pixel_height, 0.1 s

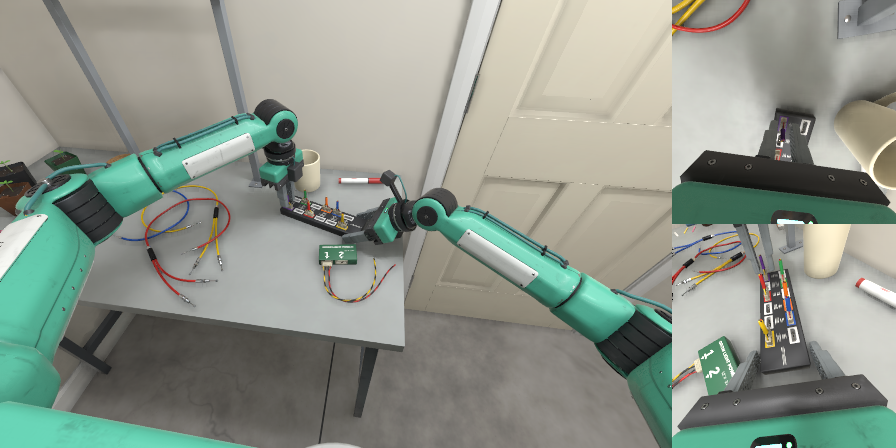R 48 515 501, -70 61 36, 46 0 89, 74. L -124 483 571, -1 100 0, 45 0 89, 18. Camera 530, 0 71 71, 100 0 0

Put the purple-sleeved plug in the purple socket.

R354226018500500499500 L287185089
